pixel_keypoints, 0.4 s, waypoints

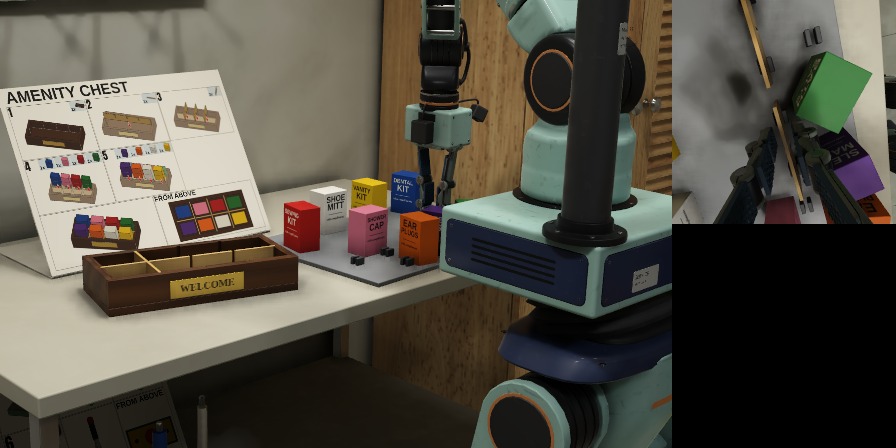R 164 -15 1864, -2 96 27, 72 20 -67, 20. Base. Camera 1389, 2 -96 -26

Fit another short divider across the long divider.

R600391502587492502606499502 B500500500
